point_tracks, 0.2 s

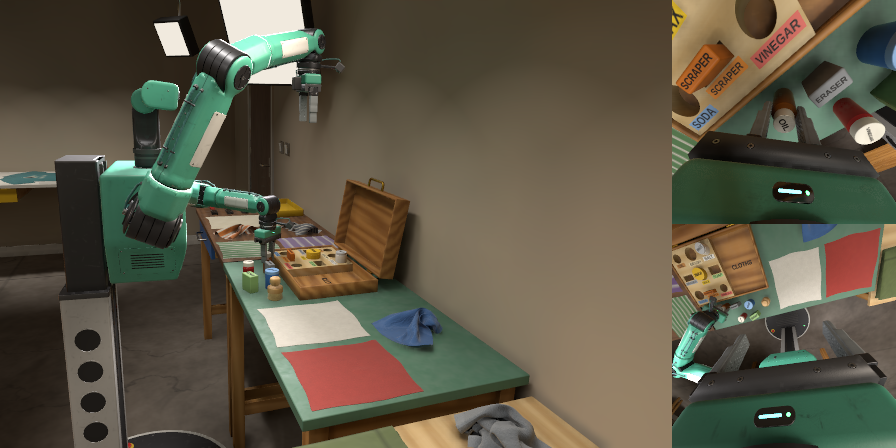R -82 -308 1446, -3 97 23, 29 23 -93, 110. L -263 133 1912, -4 97 23, -47 18 -86, 35. Base. Camera 648, 3 -97 -24
0: (307.6, 73.9, 1.418)
1: (301.7, 116.2, 1.507)
2: (312.3, 117.7, 1.386)
10: (267.0, 227.3, 1.885)
11: (262.4, 259.4, 1.888)
12: (270.9, 255.9, 1.936)
base: (0.000, 0.000, 0.000)

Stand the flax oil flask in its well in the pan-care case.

0: (307.6, 73.9, 1.418)
1: (301.7, 116.1, 1.507)
2: (312.3, 117.7, 1.386)
10: (266.9, 220.2, 1.878)
11: (262.8, 252.2, 1.884)
12: (270.5, 249.2, 1.927)
